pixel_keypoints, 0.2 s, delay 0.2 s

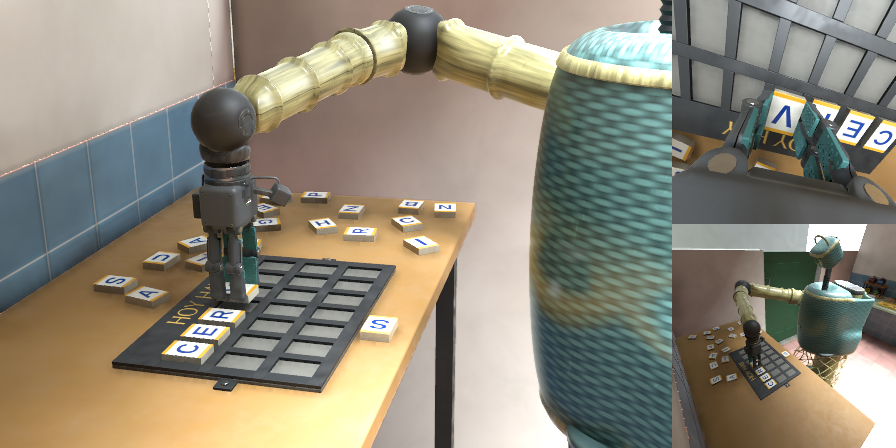R -144 80 1262, 3 95 31, -28 31 -91, 39. Base. Camera 508, -3 -95 -31

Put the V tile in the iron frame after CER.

R393464501406573499392594503 B500500500
